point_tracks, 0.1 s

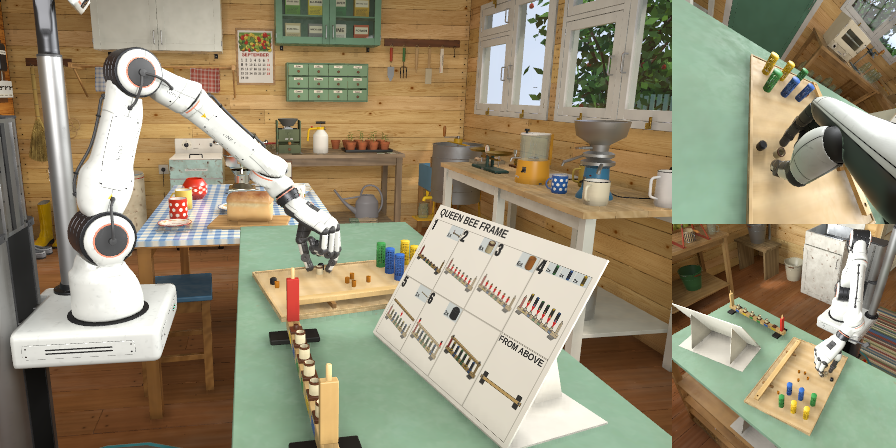R -46 112 1498, -1 97 23, 98 5 -17, 15, tips 21 41 177, 22 93 179, 9 62 105, -14 57 94, -30 56 84. Base. Camera 486, 1 -97 -23
0: (318.5, 221.0, 1.470)
1: (311.9, 263.5, 1.501)
2: (324.5, 264.4, 1.495)
3: (0.021, 0.041, 0.177)
4: (0.022, 0.093, 0.179)
5: (0.009, 0.062, 0.105)
6: (-0.014, 0.057, 0.094)
7: (-0.030, 0.056, 0.084)
base: (0.000, 0.000, 0.000)

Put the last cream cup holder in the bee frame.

0: (319.1, 221.0, 1.470)
1: (313.9, 263.6, 1.500)
2: (323.7, 264.3, 1.495)
3: (0.021, 0.047, 0.177)
4: (0.022, 0.086, 0.179)
6: (-0.014, 0.057, 0.093)
